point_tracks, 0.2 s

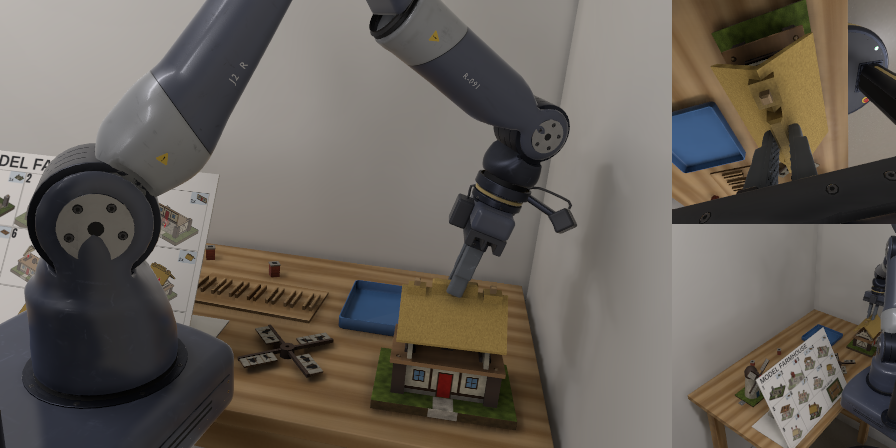R 162 79 797, -33 88 35, -17 31 -94, 13. Base. Camera 1305, 6 -95 -32
0: (493.7, 202.4, 0.756)
1: (455.8, 277.3, 0.813)
2: (456.2, 287.3, 0.782)
base: (0.000, 0.000, 0.000)

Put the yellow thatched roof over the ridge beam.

0: (490.7, 212.5, 0.760)
1: (453.1, 287.4, 0.814)
2: (453.5, 295.7, 0.789)
